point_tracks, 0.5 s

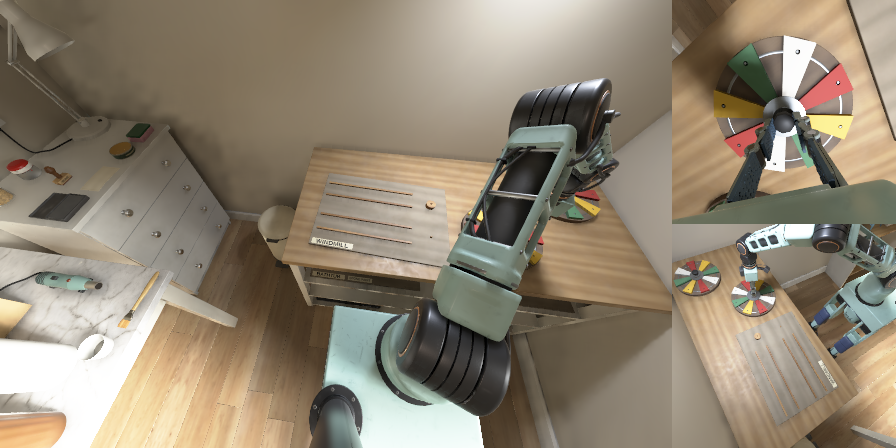R 602 8 767, 0 54 84, -89 -39 25, 32. Base. Camera 1505, 0 -54 -84
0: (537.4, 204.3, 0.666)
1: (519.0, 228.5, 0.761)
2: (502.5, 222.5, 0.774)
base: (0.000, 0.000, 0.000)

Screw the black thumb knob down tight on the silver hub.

0: (537.6, 203.6, 0.665)
1: (520.8, 228.1, 0.760)
2: (500.2, 221.8, 0.773)
